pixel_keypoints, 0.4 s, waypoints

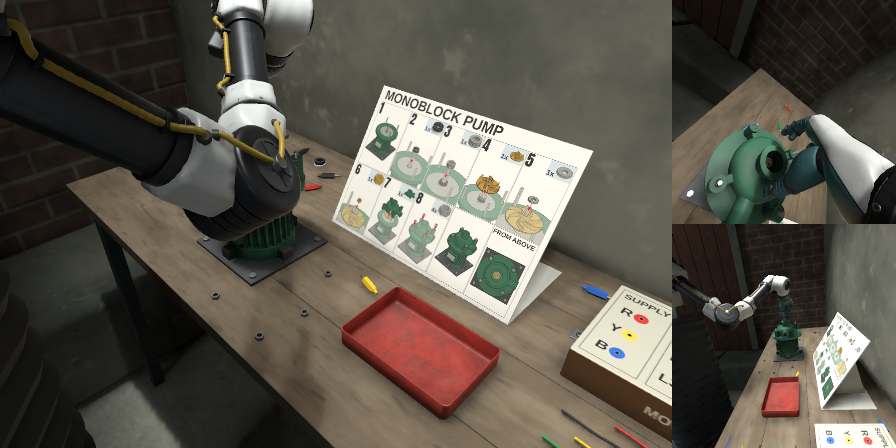R -153 -170 849, 1 82 57, -69 -40 60, 81, tips 15 2 126, 24 98 127, 6 97 126, -10 40 65, -21 39 59. Base. Camera 592, -1 -82 -57

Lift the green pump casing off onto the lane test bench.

R404261510429375511398352507t500500498i500497499m500493500r499500501l501500501 B500500499
